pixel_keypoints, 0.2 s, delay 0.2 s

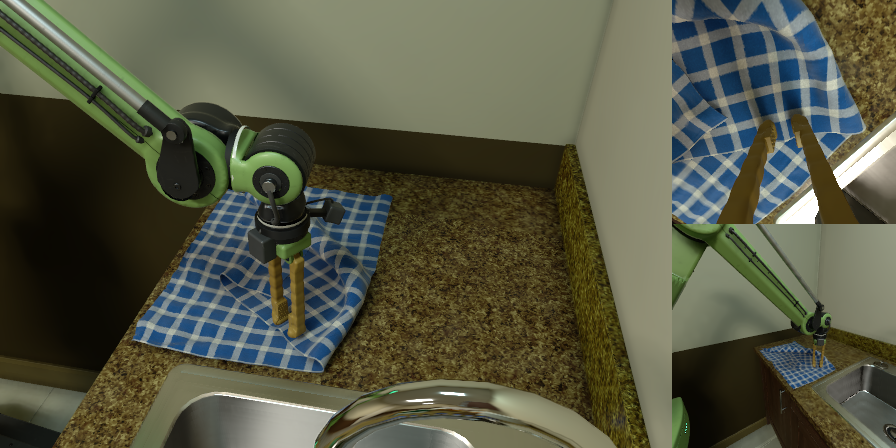R -68 136 871, 0 81 59, 68 43 -59, 18. Camera 1555, 0 -81 -59

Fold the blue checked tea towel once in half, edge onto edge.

R447541502447634496456645508
